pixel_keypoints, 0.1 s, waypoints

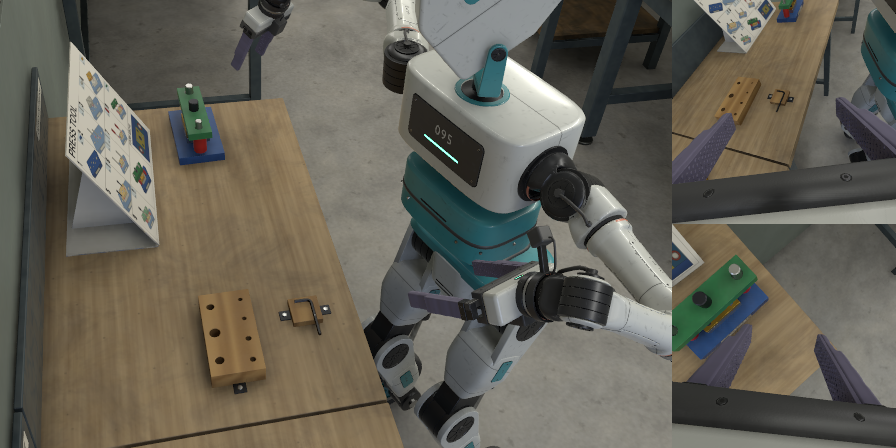R -212 -408 1947, -39 50 77, 58 -52 63, 80. L 177 92 1247, -56 -3 83, 79 -32 53, 128. Base. Camera 1220, 6 -73 -68

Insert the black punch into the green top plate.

done
